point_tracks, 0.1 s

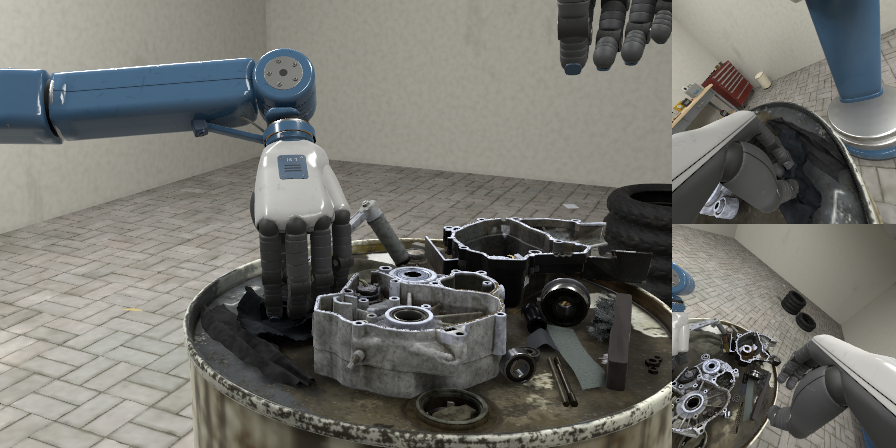R 217 -156 679, 0 96 27, 46 -24 86, 42, tips 21 35 177, 30 99 178, 6 98 178, -18 99 173, -39 103 155. L -67 96 931, 0 96 27, -16 -26 95, 13, tips 21 -39 177, 30 -72 178, 6 -74 178, -18 -73 173, -39 -76 155. Camera 366, 0 -96 -27
0: (593.0, -98.5, 0.647)
1: (573.6, 48.6, 0.653)
2: (586.5, 45.8, 0.706)
3: (0.021, 0.035, 0.177)
4: (0.030, 0.099, 0.178)
5: (0.006, 0.098, 0.178)
6: (-0.018, 0.099, 0.173)
7: (-0.039, 0.103, 0.155)
10: (278.4, 206.6, 0.899)
11: (279.0, 297.7, 0.946)
12: (281.5, 307.4, 0.915)
13: (0.021, -0.039, 0.177)
14: (0.030, -0.072, 0.178)
15: (0.006, -0.074, 0.178)
16: (-0.018, -0.073, 0.173)
17: (-0.039, -0.076, 0.155)

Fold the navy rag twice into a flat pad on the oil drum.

0: (592.8, -98.5, 0.647)
1: (573.6, 48.7, 0.653)
2: (586.5, 45.8, 0.706)
3: (0.021, 0.034, 0.177)
4: (0.030, 0.099, 0.177)
10: (278.2, 208.9, 0.900)
11: (278.9, 300.5, 0.945)
12: (281.0, 308.8, 0.919)
13: (0.021, -0.044, 0.177)
14: (0.030, -0.071, 0.178)
15: (0.006, -0.073, 0.178)
16: (-0.018, -0.071, 0.173)
17: (-0.039, -0.073, 0.155)
